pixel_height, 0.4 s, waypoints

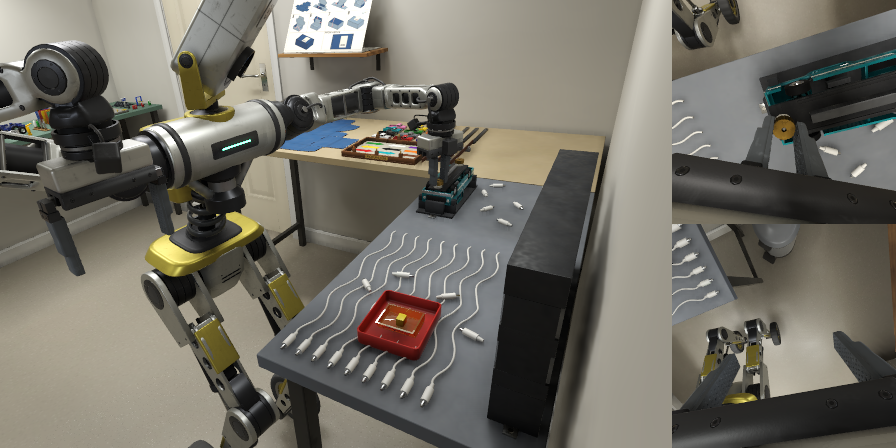R -289 252 483, 0 100 0, -63 0 -78, 110. L 240 416 1054, 0 100 0, 87 0 49, 24. Base. Camera 510, -3 45 89, 100 7 0

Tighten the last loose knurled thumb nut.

R122243258 L437178095500611500496 B500500500
